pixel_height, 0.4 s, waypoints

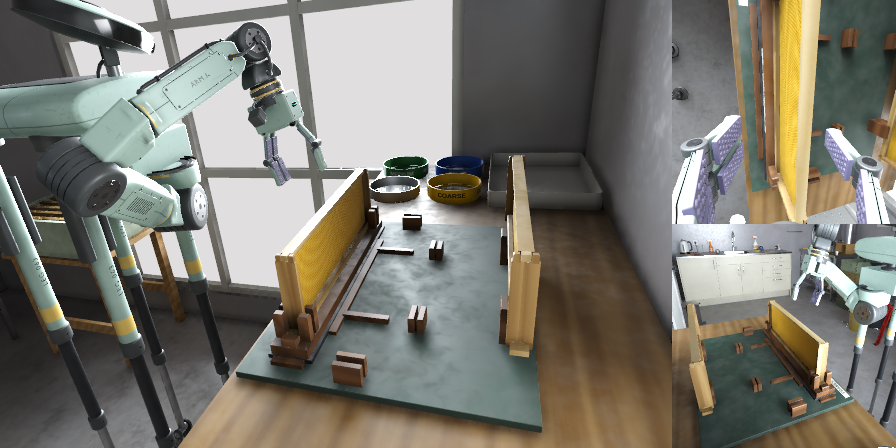R -95 254 846, 28 96 -10, 90 -30 -31, 80. Base. Camera 514, -4 41 91, 99 10 0

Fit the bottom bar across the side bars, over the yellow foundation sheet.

R292166265497500491499 B500500500
